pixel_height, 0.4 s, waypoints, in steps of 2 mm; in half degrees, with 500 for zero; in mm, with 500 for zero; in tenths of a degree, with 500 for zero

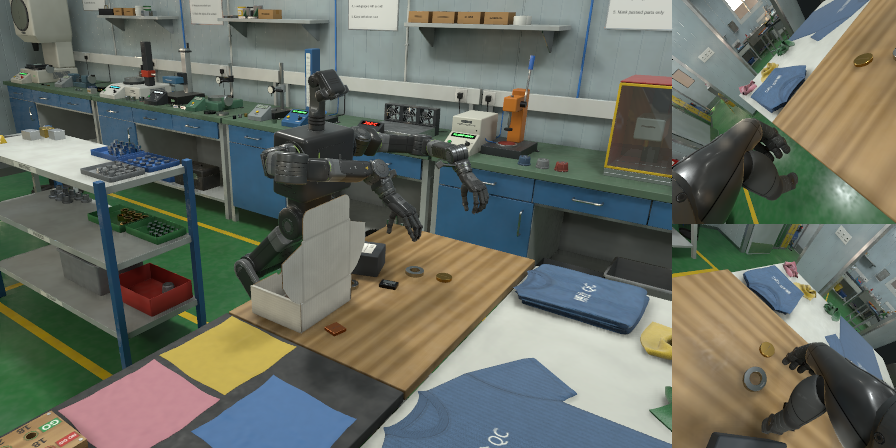R 225 696 1705, 0 100 0, 86 0 -51, 84, tips 15 -3 125, 21 96 126, 4 96 126, -12 97 121, -28 97 106. L 517 717 2001, 4 100 -8, -49 9 86, 30, tips 15 -24 125, 21 -69 125, 4 -69 125, -13 -70 122, -28 -72 109. Base. Camera 1659, 0 36 93, 100 -1 0

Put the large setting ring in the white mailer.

R415260433500499500501t500500500i500500500m500500500r500500501l500500500 L470208471500500500499t500500500i500501500m500500500r500500500l500500500
